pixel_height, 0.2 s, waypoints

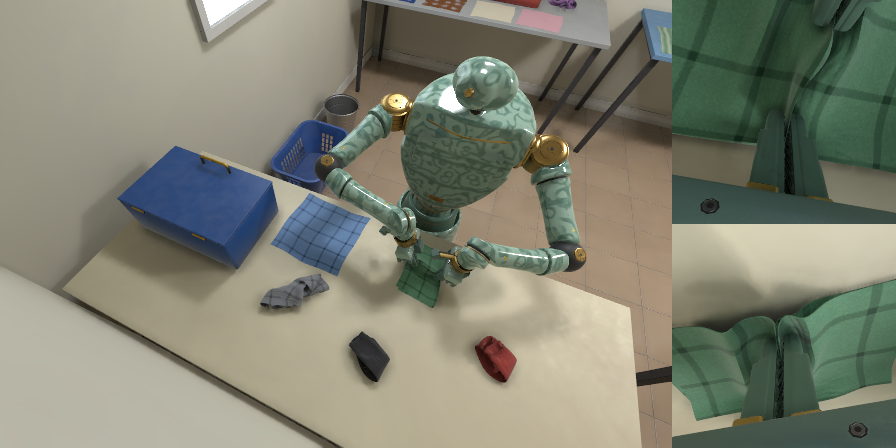R 279 937 479, 38 91 -18, 41 0 91, 3. L 351 939 431, -22 97 12, 42 -1 91, 3. Base. Camera 960, 1 83 56, 100 -1 0

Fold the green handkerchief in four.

R415257055499501501501 L440270054500500499501 B499500500
